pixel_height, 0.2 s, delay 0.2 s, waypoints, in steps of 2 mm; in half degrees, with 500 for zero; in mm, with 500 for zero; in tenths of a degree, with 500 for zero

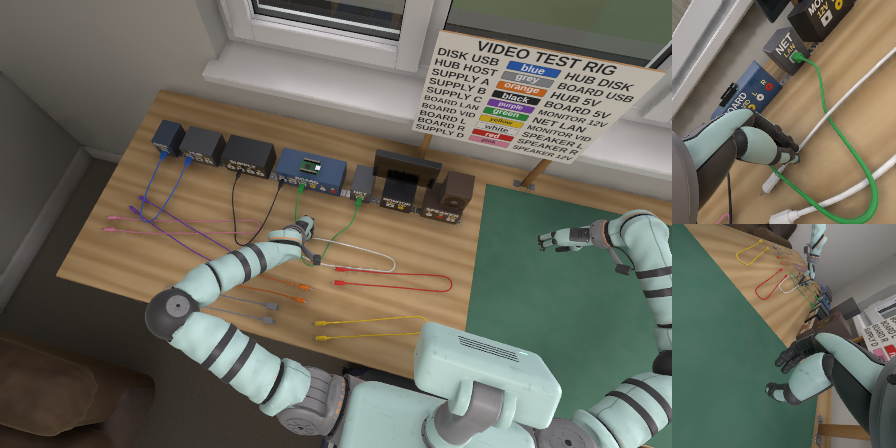R 544 940 316, 1 100 6, -97 0 25, 24, tips 13 22 104, 20 58 105, 6 57 105. L -92 1018 381, 0 100 0, -27 0 -96, 0, tips 13 -32 106, 20 -41 105, 7 -42 107. Base. Camera 1792, -1 93 38, 100 1 0

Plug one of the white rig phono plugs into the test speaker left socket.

R551247426500500500501t500500500i500500500m500501500 L322237387500500500500t500484495i499504499m498507496 B500499500
